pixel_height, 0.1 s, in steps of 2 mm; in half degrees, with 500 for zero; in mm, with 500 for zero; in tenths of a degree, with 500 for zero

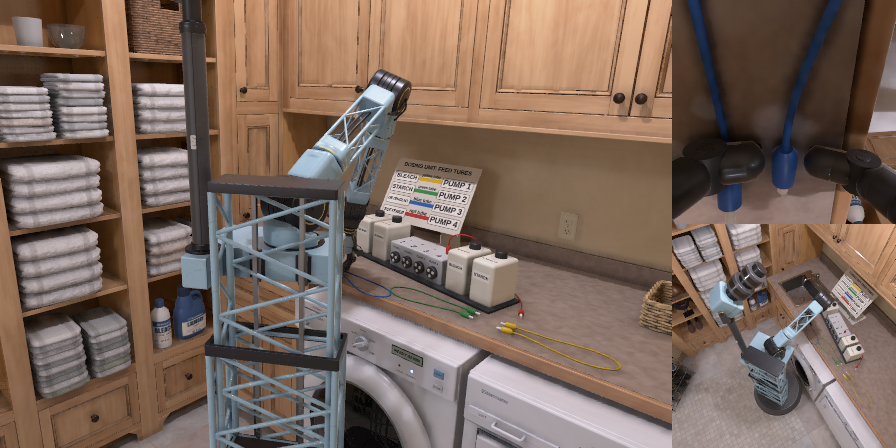R 15 704 1821, -21 96 16, -76 -6 -65, 25, tips 0 -25 157, 30 125 157, 0 24 160, -30 122 159. Base. Camera 1669, 1 27 96, 100 -2 0

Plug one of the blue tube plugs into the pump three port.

R334272481499500501494t500504501i500500500m500495500r500503498 B500500500
